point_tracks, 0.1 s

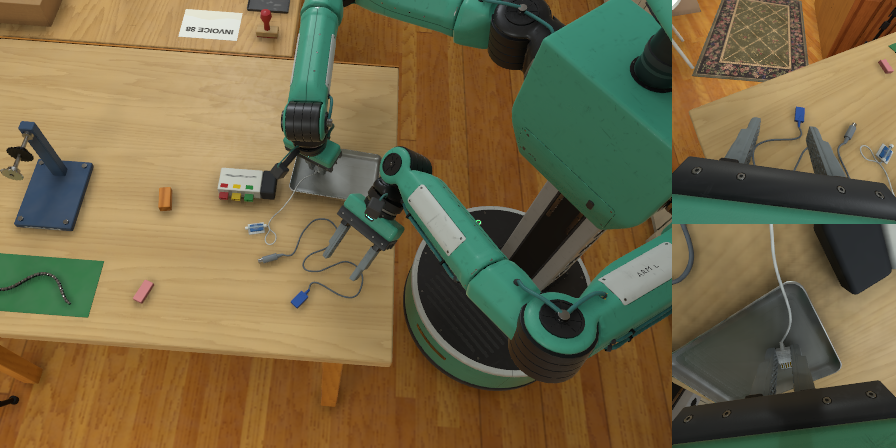R -40 -127 1251, 8 30 95, -86 -46 22, 17. L 13 72 1053, -53 80 30, -74 -60 29, 56. Camera 1930, 3 -47 -88
0: (310.2, 141.7, 1.137)
1: (324.2, 169.2, 1.247)
2: (309.9, 161.9, 1.255)
10: (377.3, 209.8, 1.018)
11: (326.6, 249.2, 1.065)
12: (357.3, 274.7, 1.042)

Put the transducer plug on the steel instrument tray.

0: (310.2, 143.0, 1.139)
1: (320.8, 168.7, 1.251)
2: (313.1, 164.7, 1.256)
10: (377.4, 209.7, 1.018)
11: (326.7, 249.1, 1.064)
12: (357.3, 274.6, 1.042)
